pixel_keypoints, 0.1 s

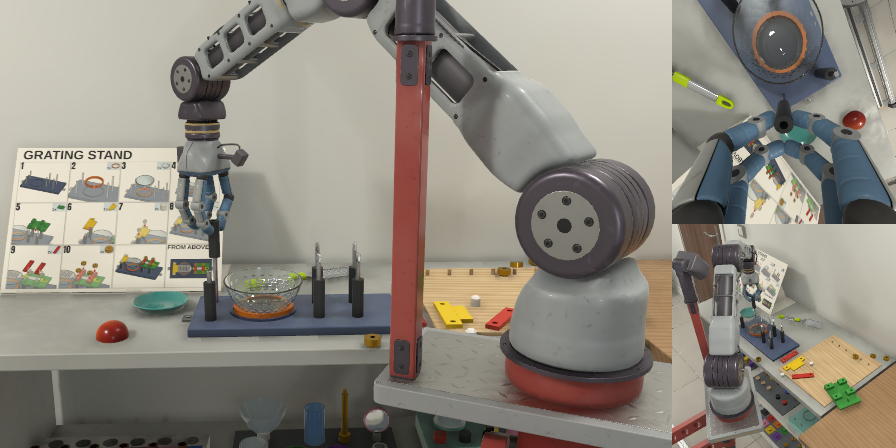R -230 -1 1261, 0 98 22, -46 19 -87, 14, tips 19 -15 146, 18 15 146, -18 6 143, -18 -6 143. Base. Camera 1281, 0 -97 -22

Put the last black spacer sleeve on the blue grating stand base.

R368402502374501497367505507t500512495i500482493m500493497r500507497 B500500500
